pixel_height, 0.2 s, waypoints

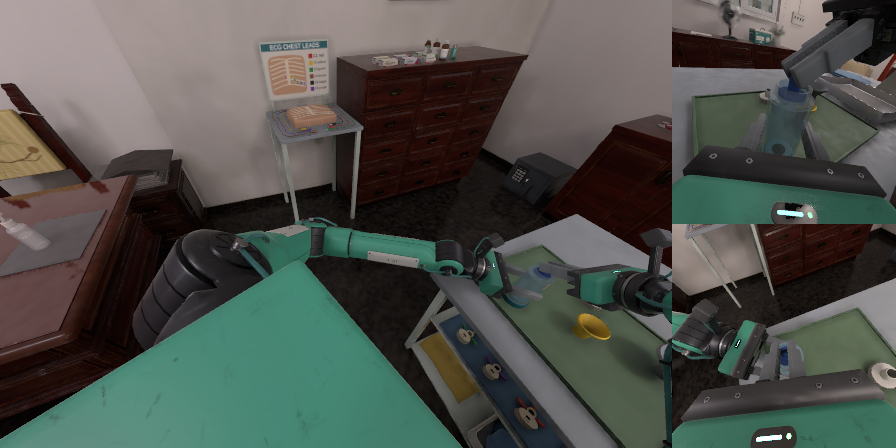R 477 423 283, -13 63 77, 99 1 15, 12. L 479 502 284, 95 17 -27, -27 -1 -96, 51. Base. Camera 579, 0 71 71, 100 0 0

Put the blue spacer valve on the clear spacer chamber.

R550266156500500499506 L529284076500500500490 B500501500
